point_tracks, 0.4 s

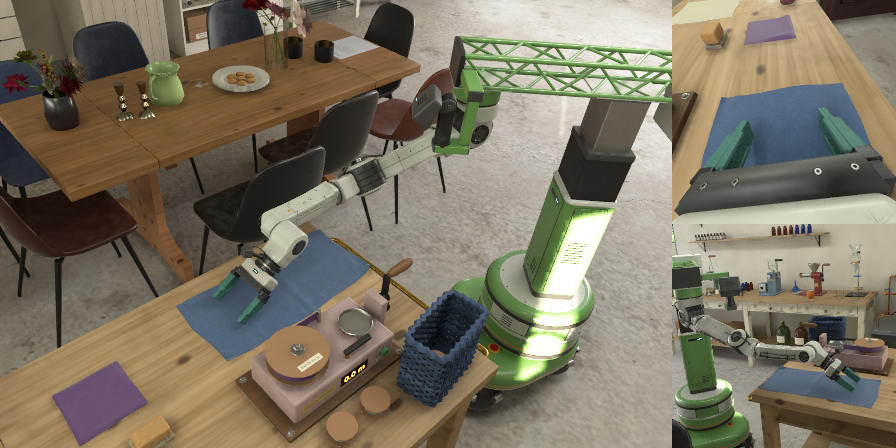R -264 208 1432, -65 75 -10, -69 -53 50, 92. Camera 1966, 5 -78 -63
0: (262.0, 269.6, 1.445)
1: (243.7, 319.3, 1.404)
2: (217.2, 292.6, 1.460)

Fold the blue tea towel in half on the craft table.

0: (267.6, 253.6, 1.449)
1: (255.5, 304.2, 1.431)
2: (224.8, 280.7, 1.455)
